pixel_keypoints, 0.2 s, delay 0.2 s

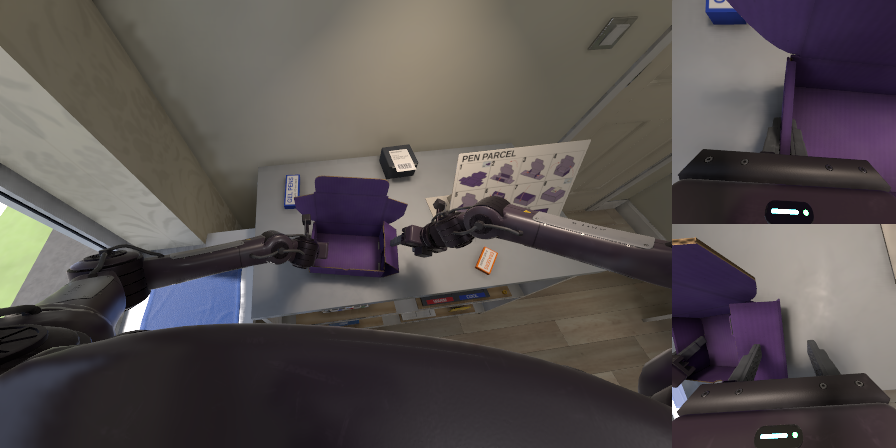R 208 65 732, -28 25 93, 95 24 22, 66. L -76 79 813, 3 4 100, 100 6 -3, 9. Base. Camera 1537, 0 -52 -85

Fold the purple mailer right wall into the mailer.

R570533520535524517561535525 L472539503480534503474534503 B500500500
